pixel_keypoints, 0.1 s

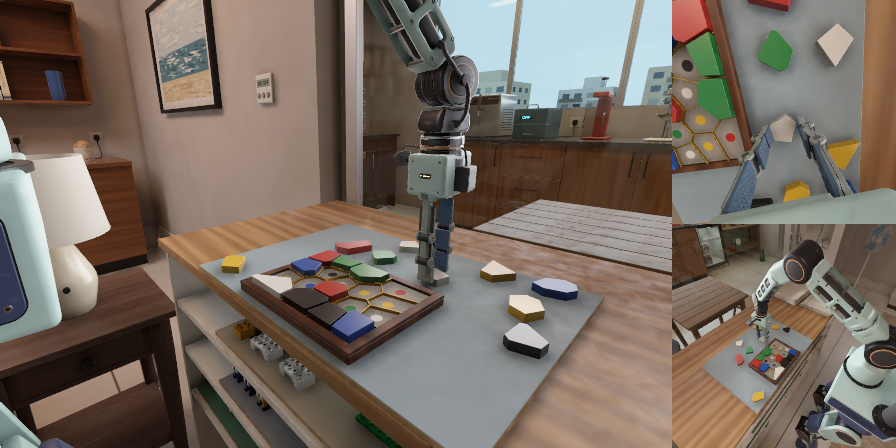R 163 66 578, 2 96 29, 66 -23 72, 43. Base. Camera 271, -2 -96 -29

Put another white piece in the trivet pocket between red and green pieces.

R601450499589563506603549493
